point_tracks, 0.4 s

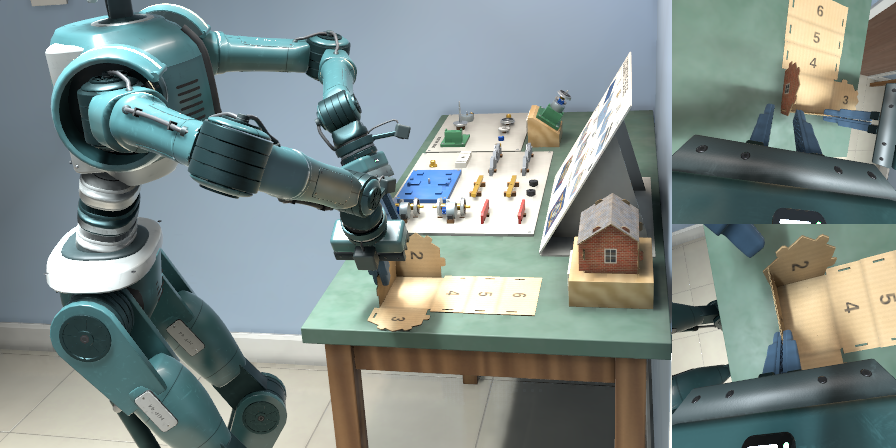R 74 85 1565, 22 62 75, 96 1 -29, 1. L 94 -1 1648, 43 91 0, -37 18 -91, 28. Base. Camera 1476, -10 -93 -35
0: (365.9, 229.4, 1.475)
1: (374.3, 275.3, 1.568)
2: (387.0, 275.6, 1.562)
10: (360.2, 158.3, 1.648)
11: (385.6, 224.8, 1.626)
12: (394.7, 219.8, 1.670)
base: (0.000, 0.000, 0.000)

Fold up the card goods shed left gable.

0: (366.4, 231.6, 1.476)
1: (374.8, 277.5, 1.569)
2: (387.0, 277.9, 1.563)
10: (344.3, 178.8, 1.630)
11: (388.2, 236.9, 1.616)
12: (394.9, 227.0, 1.659)
